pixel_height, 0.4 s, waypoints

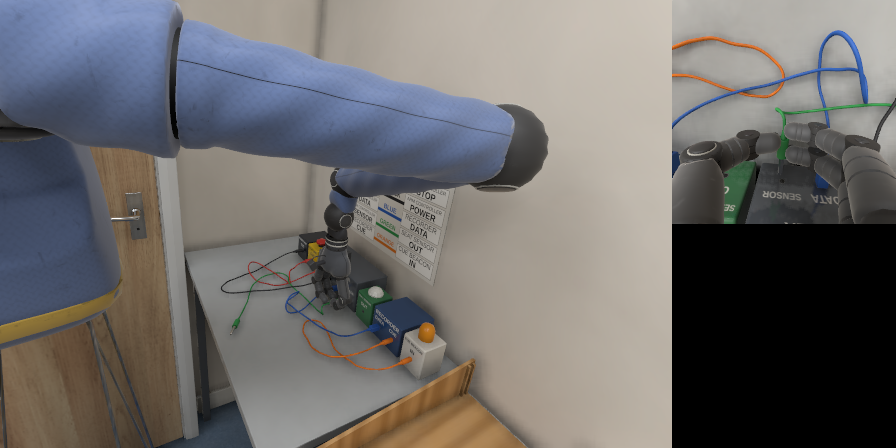R 36 577 834, 0 100 0, -55 0 84, 4, tips 0 -15 159, 15 9 160, -15 13 161. Base. Camera 612, 3 37 93, 100 -9 0

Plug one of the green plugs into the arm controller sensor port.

R330300036502501496496t500516490i500488493m500486492 B500500500
